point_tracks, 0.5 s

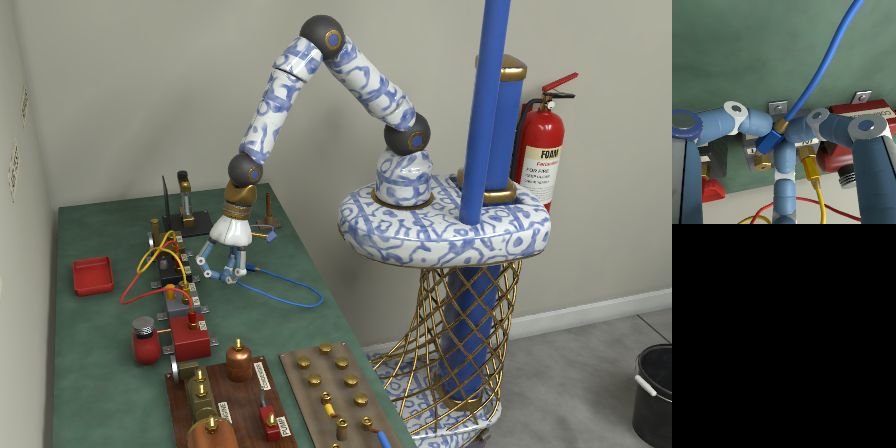R -251 125 1550, -24 95 21, -16 17 -97, 11, tips 0 -19 132, 7 5 132, -11 7 130. Base. Camera 1750, 2 -88 -48
0: (231.8, 228.0, 1.525)
1: (222.6, 278.2, 1.565)
2: (218.1, 281.7, 1.535)
3: (0.000, -0.019, 0.132)
4: (0.007, 0.005, 0.132)
5: (-0.011, 0.007, 0.130)
base: (0.000, 0.000, 0.000)

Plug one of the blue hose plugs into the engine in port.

0: (232.6, 220.5, 1.540)
1: (215.1, 271.5, 1.556)
2: (210.0, 271.2, 1.538)
3: (0.000, -0.014, 0.130)
4: (0.006, 0.000, 0.130)
5: (-0.010, 0.006, 0.129)
